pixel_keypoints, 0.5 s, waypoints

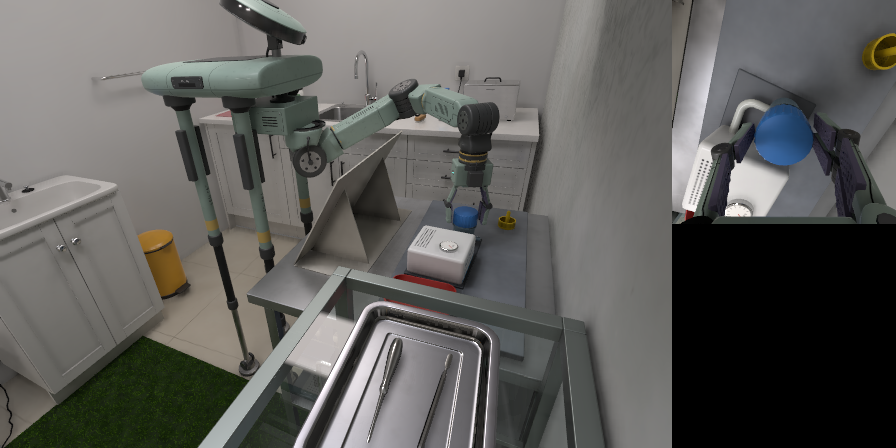R 334 -20 914, 7 88 48, 99 -2 -10, 70. Base. Camera 544, -6 -88 -48

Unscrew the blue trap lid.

R633421501612480527645495473 B500500500
